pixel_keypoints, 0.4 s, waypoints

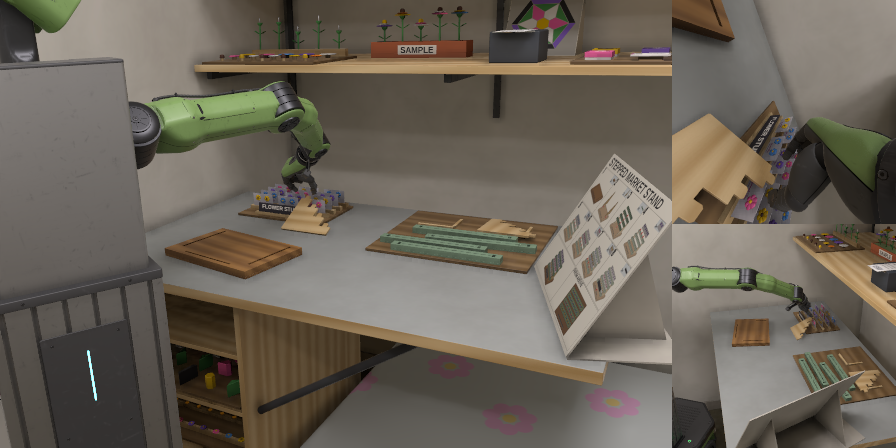R -92 -100 1888, 32 59 74, -88 -12 47, 30, tips 15 16 124, 15 78 125, 6 43 74, -10 41 66. Base. Camera 559, -3 -95 -30

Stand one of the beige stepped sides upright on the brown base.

R453425504477466504459463506t500500500i500500500m500500500r500500499 B500500500
